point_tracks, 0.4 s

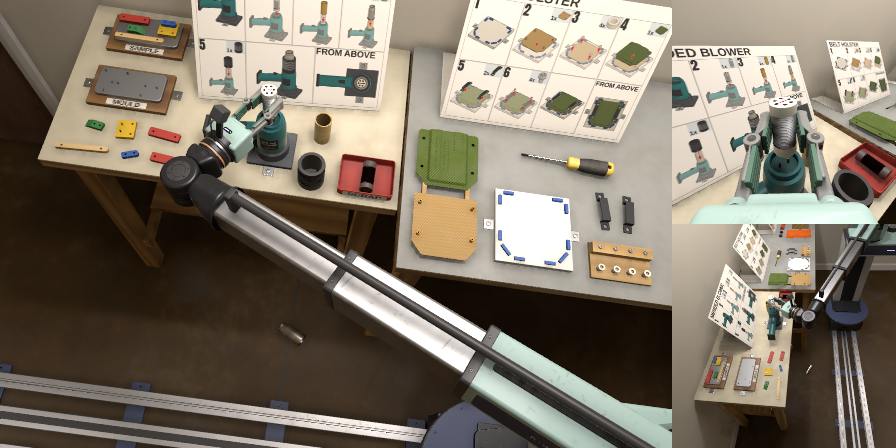R -130 -237 1048, 62 -71 34, 79 57 -23, 28. Base. Camera 1860, 7 -39 -92
0: (225.1, 141.0, 1.007)
1: (258.3, 93.4, 1.053)
2: (277.2, 106.5, 1.042)
base: (0.000, 0.000, 0.000)

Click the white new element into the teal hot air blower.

0: (215.3, 134.8, 1.023)
1: (264.2, 97.9, 1.054)
2: (270.4, 105.2, 1.049)
